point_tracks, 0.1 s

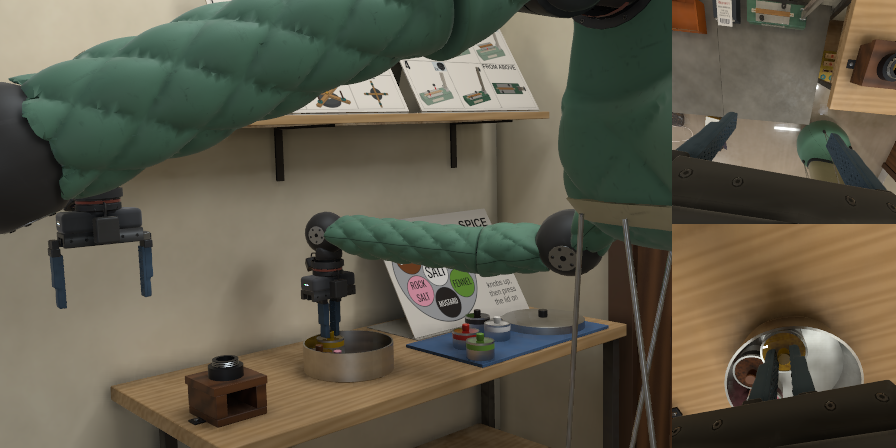R -13 225 1657, 4 99 11, 78 -10 62, 15. L -333 100 1131, 4 99 11, 86 -9 51, 110. Base. Camera 1295, -4 -99 -11
0: (326.8, 273.6, 1.643)
1: (322.4, 331.3, 1.646)
2: (335.5, 328.3, 1.667)
10: (97.7, 209.6, 1.118)
11: (147.9, 286.7, 1.164)
12: (57.0, 298.9, 1.098)
base: (0.000, 0.000, 0.000)

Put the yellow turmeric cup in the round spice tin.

0: (326.8, 279.7, 1.645)
1: (325.2, 336.6, 1.652)
2: (332.7, 334.8, 1.664)
10: (97.9, 209.5, 1.118)
11: (148.0, 286.6, 1.164)
12: (57.1, 298.7, 1.098)
